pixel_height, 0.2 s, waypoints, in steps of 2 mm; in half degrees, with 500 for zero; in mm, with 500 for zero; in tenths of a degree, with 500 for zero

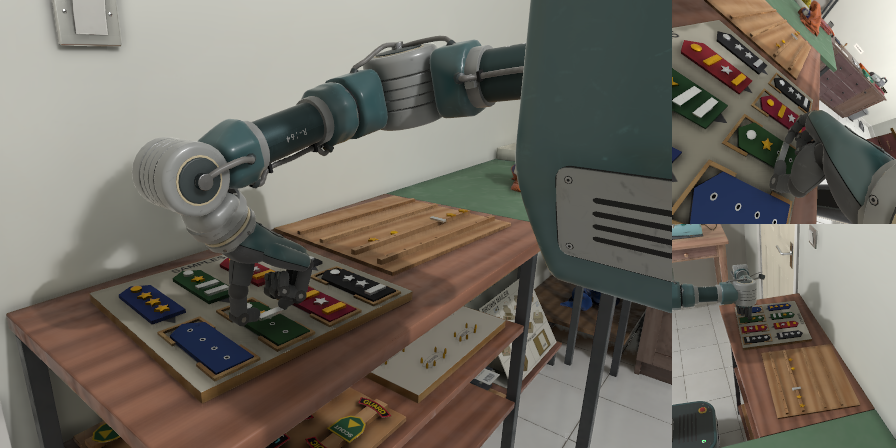R -80 296 555, 1 100 0, 73 0 68, 17, tips 17 24 107, 17 68 108, 7 45 63, -10 42 56, -22 42 51. Base. Camera 1175, 0 30 95, 100 1 0

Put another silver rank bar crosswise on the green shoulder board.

R272319438500500500485t500505497i501492497m500500501r500499500l500500500 B500500500
